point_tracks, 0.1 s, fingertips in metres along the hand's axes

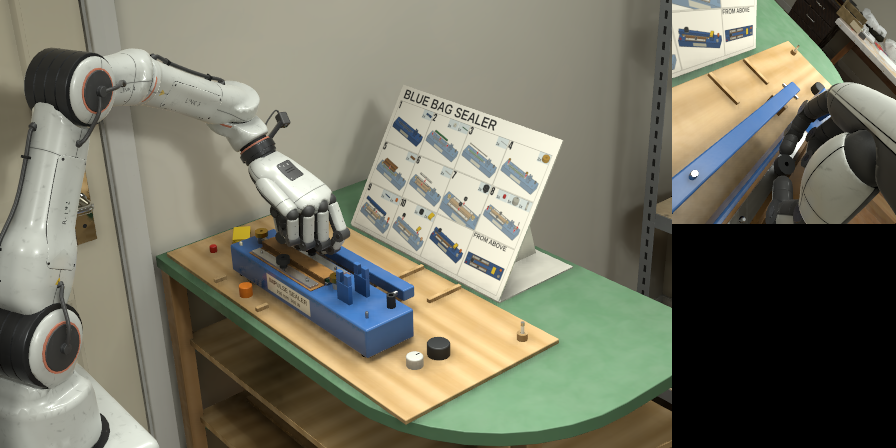R -46 52 1892, 7 90 43, 79 22 -57, 13, tips 21 42 154, 29 91 157, 9 63 99, -14 58 88, -30 58 79. Base. Camera 960, -5 -90 -44
0: (304.1, 191.0, 1.840)
1: (302.1, 250.2, 1.901)
2: (316.7, 254.6, 1.882)
3 thumb: (0.021, 0.042, 0.154)
4 index: (0.029, 0.091, 0.157)
5 middle: (0.009, 0.063, 0.099)
6 ring: (-0.014, 0.058, 0.088)
7 little: (-0.030, 0.058, 0.079)
base: (0.000, 0.000, 0.000)

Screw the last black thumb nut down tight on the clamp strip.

0: (304.1, 191.0, 1.839)
1: (304.1, 250.8, 1.898)
2: (314.8, 254.0, 1.884)
3 thumb: (0.007, 0.049, 0.154)
4 index: (0.042, 0.084, 0.157)
